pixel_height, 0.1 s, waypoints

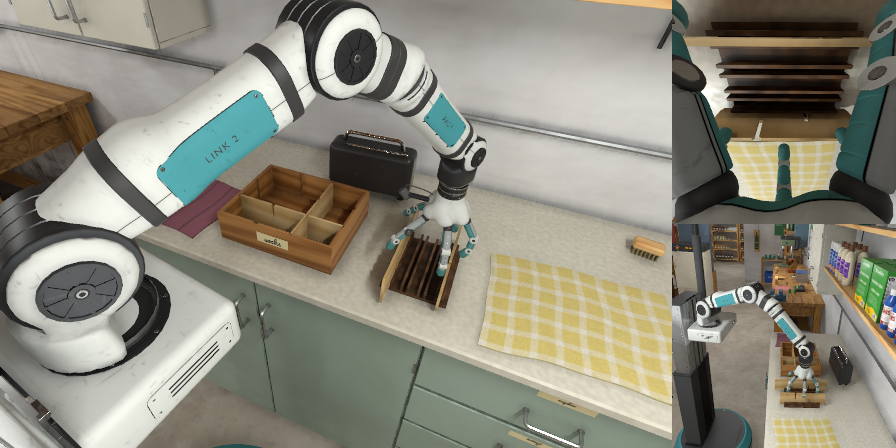R 255 623 672, 0 100 -1, 98 1 21, 158, tips 0 -119 127, 112 -37 129, 49 67 146, -35 48 147, -80 -26 146. Base. Camera 717, 2 64 76, 100 -2 0

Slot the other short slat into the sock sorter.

R437247084500500499500t500500500i500500500m500500500r500500500l500500500 B500500500
